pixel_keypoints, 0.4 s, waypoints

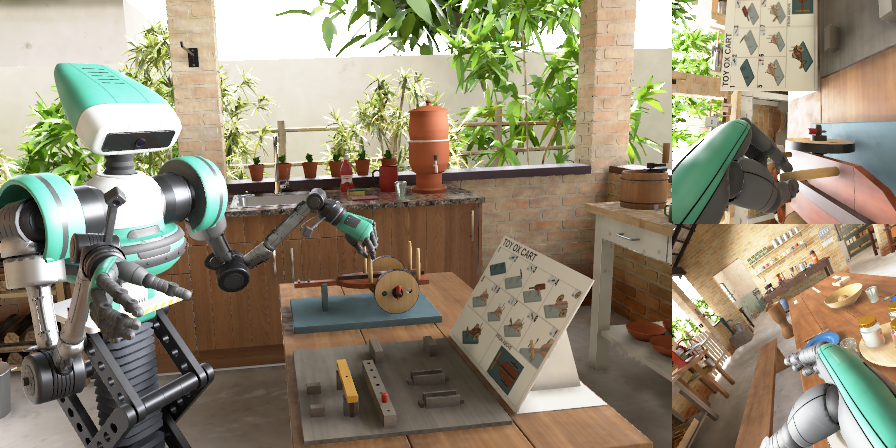R -241 109 804, 90 36 -23, -29 12 -95, 96, tips 15 -12 123, 21 106 124, 4 106 125, -13 107 122, -28 104 102. L 95 88 1671, 38 71 59, -79 -8 61, 2, tips 15 -34 125, 16 -57 126, 6 -45 63, -10 -43 56, -22 -42 50. Base. Camera 603, -4 -98 -19

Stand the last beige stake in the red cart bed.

R255567500 L517500500528544502536545498t500505500i499493500m500500502r500501502l501503503 B500500500
